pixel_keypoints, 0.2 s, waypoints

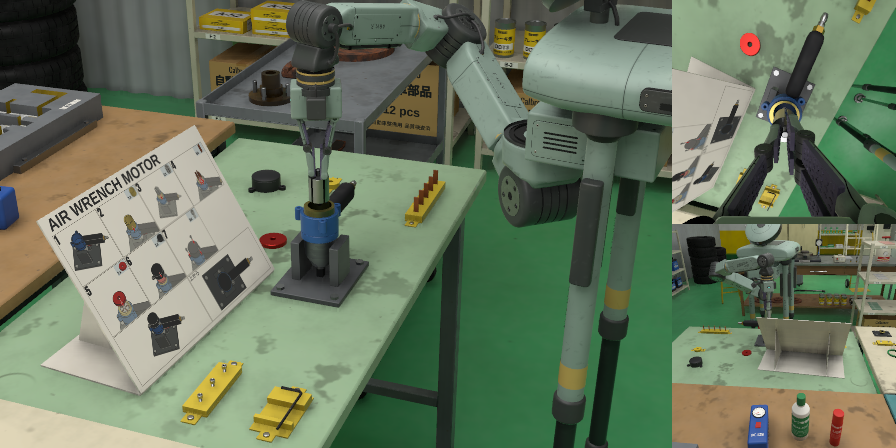R -31 -100 1719, 1 89 45, 100 -2 1, 7. Base. Camera 905, -1 -89 -45

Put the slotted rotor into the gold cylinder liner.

R479321503475420503487420503 B500500500
